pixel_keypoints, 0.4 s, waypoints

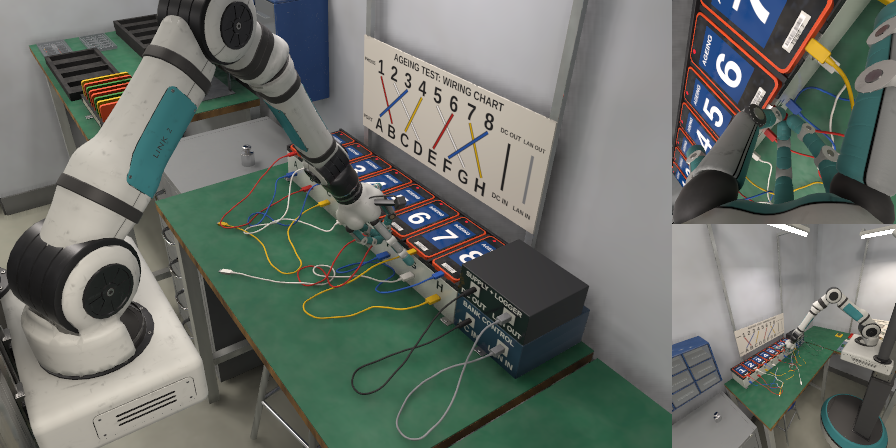R 95 20 1305, 45 54 71, -86 47 19, 6, tips 0 -10 147, 112 -37 129, 8 8 147, -7 9 148, -113 -37 129. Base. Camera 861, -1 -82 -57

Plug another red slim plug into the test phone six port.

R518466499546509500538516499t500500500i500500500m498500500r503496497l500500500 B500500500
